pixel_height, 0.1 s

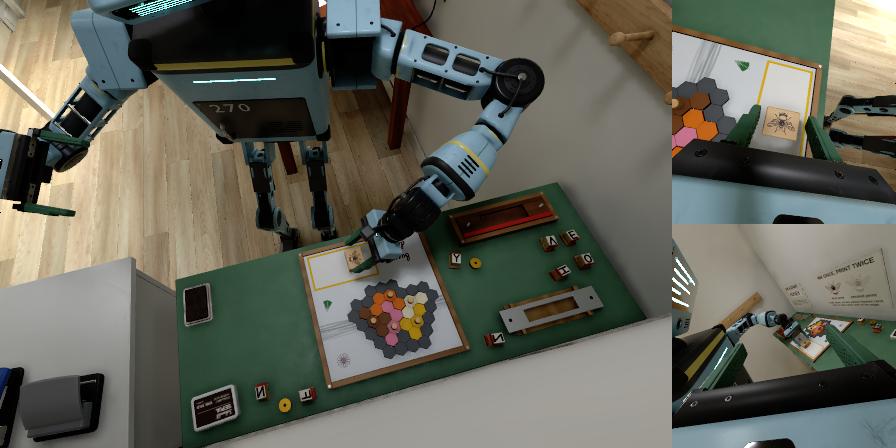R -475 466 335, 98 7 -17, -19 38 -91, 110. L 1 788 309, -62 77 -16, -25 0 97, 63. Base. Camera 847, -5 89 45, 100 6 0

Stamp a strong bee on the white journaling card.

R071176381 L354254062
